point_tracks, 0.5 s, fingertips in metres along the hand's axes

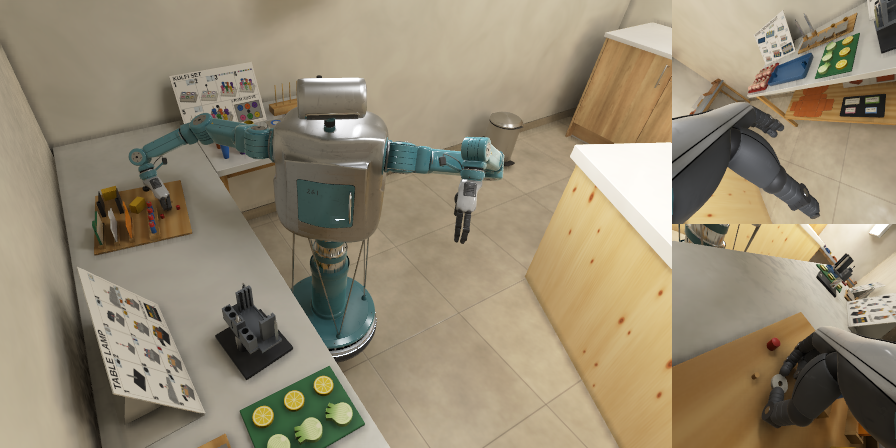R -680 -62 1750, -2 75 66, 61 53 -58, 12, tips 17 22 107, 19 55 108, 6 44 71. L 355 4 1269, -3 75 66, 15 -65 75, 96, tips 15 12 123, 21 -106 124, 4 -106 125. Base. Camera 1129, 3 -75 -66
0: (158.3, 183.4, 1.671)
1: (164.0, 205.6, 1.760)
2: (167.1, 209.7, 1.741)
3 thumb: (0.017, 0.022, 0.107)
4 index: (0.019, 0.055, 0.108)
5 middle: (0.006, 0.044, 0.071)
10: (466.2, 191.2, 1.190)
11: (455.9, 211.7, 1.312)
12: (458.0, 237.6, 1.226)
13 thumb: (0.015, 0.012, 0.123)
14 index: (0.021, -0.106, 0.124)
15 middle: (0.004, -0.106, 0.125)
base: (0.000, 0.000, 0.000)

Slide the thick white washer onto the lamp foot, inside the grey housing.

0: (157.6, 181.1, 1.663)
1: (163.9, 204.3, 1.748)
2: (165.9, 206.8, 1.736)
3 thumb: (0.017, 0.025, 0.105)
4 index: (0.020, 0.049, 0.105)
5 middle: (0.006, 0.044, 0.066)
10: (466.0, 191.1, 1.190)
11: (455.7, 211.7, 1.312)
12: (457.8, 237.6, 1.226)
